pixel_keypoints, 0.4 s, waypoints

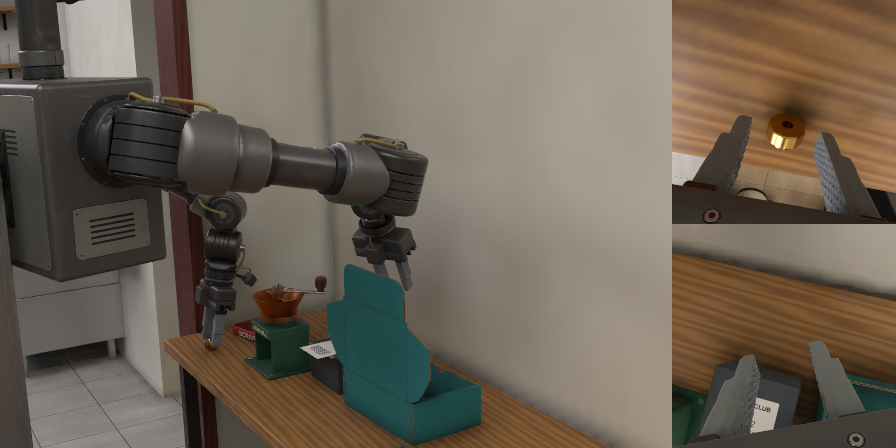R 118 113 1744, 28 81 52, 82 9 -57, 40. L -277 252 1975, -14 98 10, 47 16 -87, 50. Base. Camera 664, -4 -98 -20

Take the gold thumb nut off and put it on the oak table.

R543511500546581500572587500 L394594508381676500370664500 B500500500
